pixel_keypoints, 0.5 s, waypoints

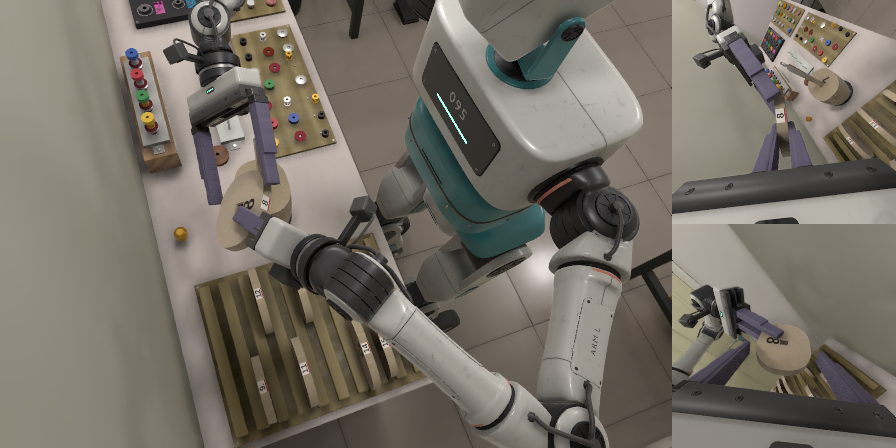R -145 -56 771, 20 98 -6, -75 19 63, 123. L -129 -7 744, -59 -29 75, 65 37 66, 15. Base. Camera 1057, 8 -39 -92

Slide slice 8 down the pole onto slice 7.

R386363481431462480372491482 L455531500421497498404486502 B500500500
